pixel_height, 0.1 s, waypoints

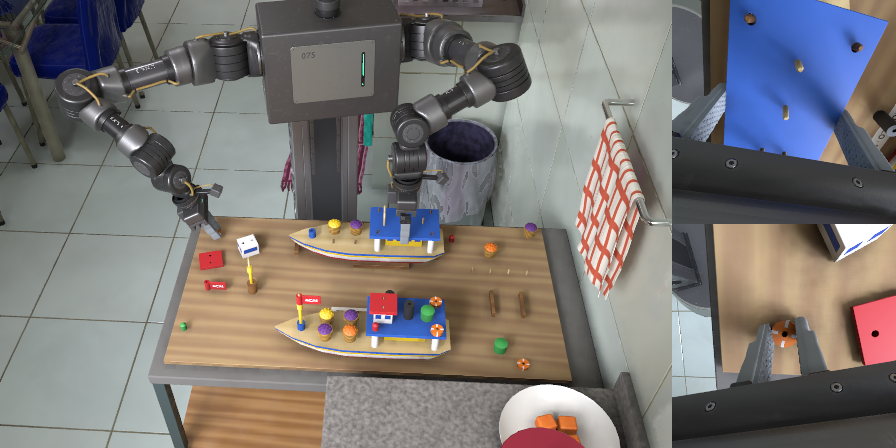R -330 1299 1309, 39 92 6, 15 0 -99, 23. L 154 1214 1243, 0 100 -1, -6 -1 -100, 103. Base. Camera 1328, -1 70 72, 100 1 0

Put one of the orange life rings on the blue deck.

R214229028500500500477 L403223113501500500507 B500500500
